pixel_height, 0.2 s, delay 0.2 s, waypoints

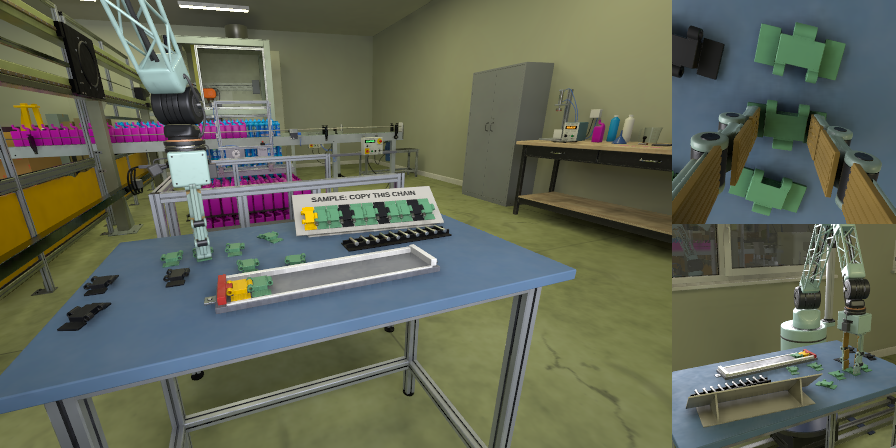R -355 294 761, 0 100 0, -43 0 90, 52. Camera 324, -1 31 95, 100 3 0

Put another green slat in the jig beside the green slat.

R201244030500500500478
